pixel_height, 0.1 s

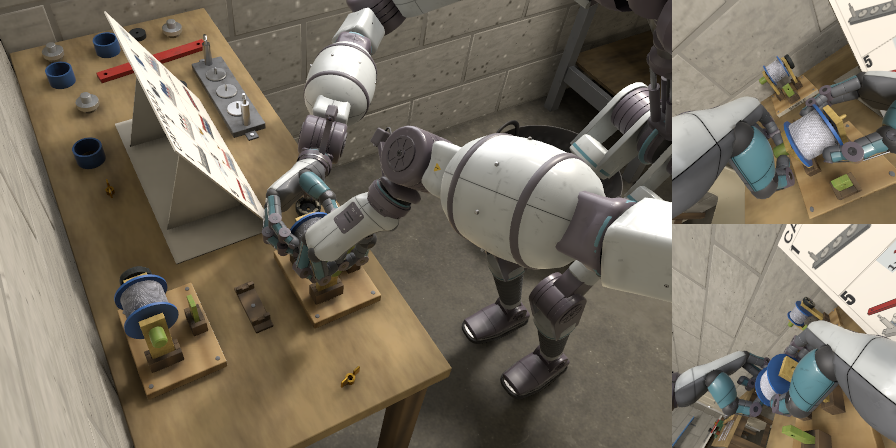R -10 816 664, 42 2 -91, -91 0 -42, 57, tips 21 19 153, 30 98 155, 5 95 154. L 24 826 591, 0 100 0, 88 0 47, 8, tips 24 -37 133, 27 -75 135, 9 -56 79. Base. Camera 933, 3 76 64, 100 -3 0

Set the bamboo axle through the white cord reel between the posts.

R312233118500500500499t500502500i500499499m500501500 L333273107500500500501t500501499i500500500m500500500 B500500500
